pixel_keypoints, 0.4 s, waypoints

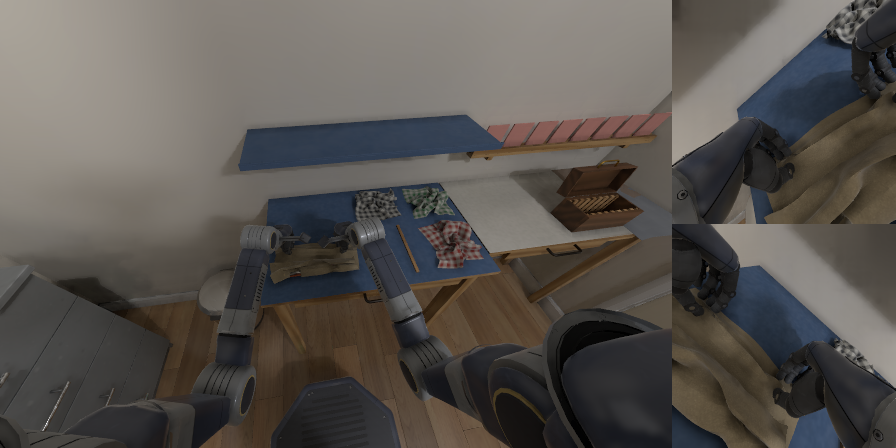R 17 79 766, -5 66 75, -29 -72 62, 13, tips 16 34 123, 21 61 125, 4 64 125, -12 58 122, -28 61 109. L -157 85 762, 5 65 76, 1 76 -65, 10, tips 15 -36 123, 21 -60 124, 4 -62 124, -12 -59 121, -28 -61 109. Base. Head -9 49. Camera 1443, 0 -66 -75

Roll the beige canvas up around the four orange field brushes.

R507500499505539504504531493t501511497i500494499m500497499r500499500l500500500 L445503498452541502454533493t501491498i500506499m500503500r500502500l501502500 B500500500 E499500
